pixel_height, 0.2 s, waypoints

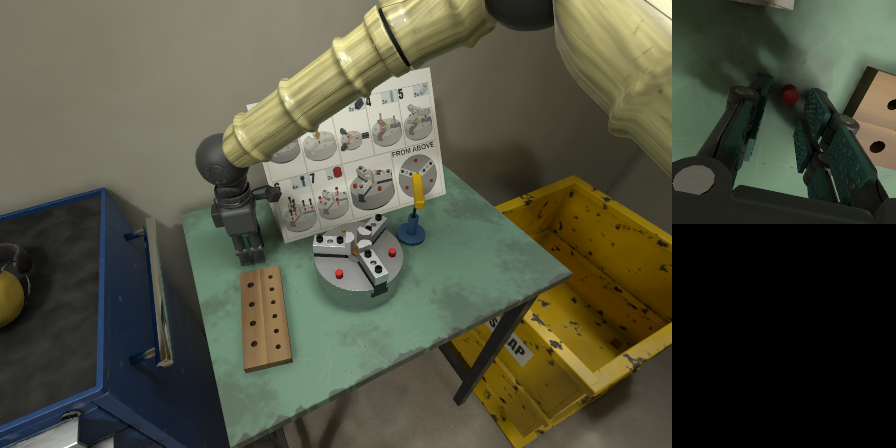R -202 559 479, -1 100 0, 22 0 -98, 32. Camera 582, -3 71 70, 100 4 0

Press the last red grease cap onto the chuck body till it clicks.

R250249023500500500500
